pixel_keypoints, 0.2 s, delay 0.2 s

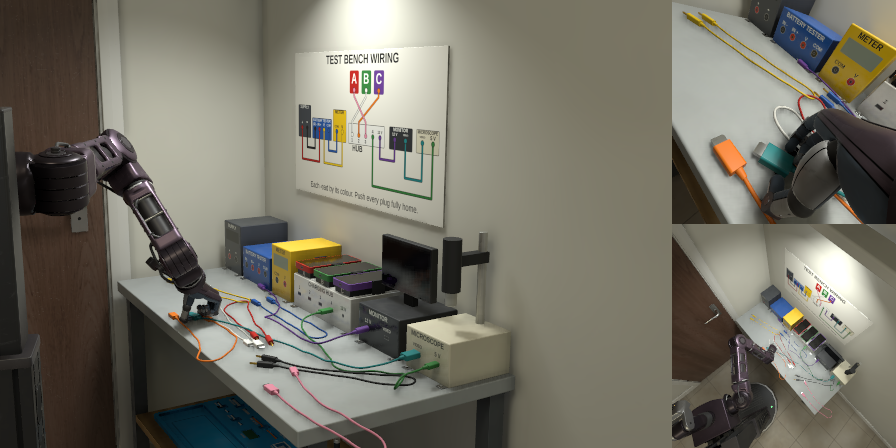R -306 211 1684, -21 92 34, 58 -16 80, 18, tips 14 18 90, 14 61 91, 5 36 63, -8 34 56, -17 33 50. Base. Camera 523, 0 -98 -19

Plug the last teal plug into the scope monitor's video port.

R369570500355646502364641498t500504501i501492500m500500500r500500500l499500500 B500500500
